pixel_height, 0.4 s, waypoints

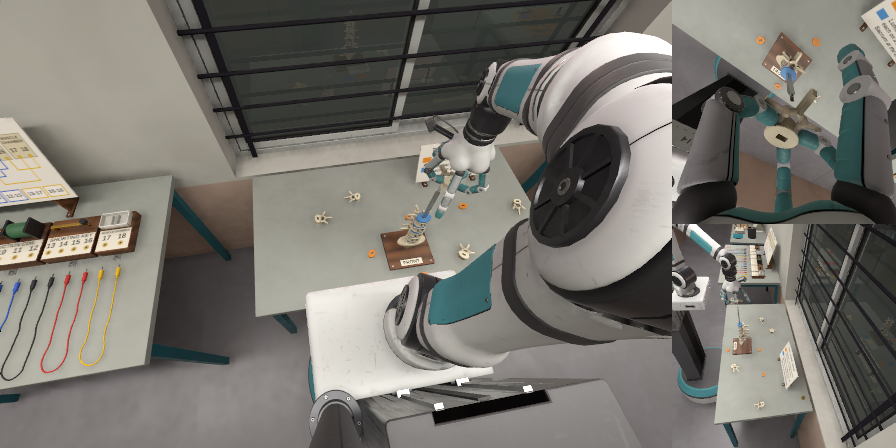R 273 539 406, 0 100 0, 99 0 -13, 33, tips 0 -24 132, 90 -29 145, 14 20 132, -15 20 132, -89 -29 145. Base. Camera 981, 0 88 48, 100 0 0

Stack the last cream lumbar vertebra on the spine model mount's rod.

R442181415500505501485t500503498i500500500m498499499r503497498l500499500 B500500500
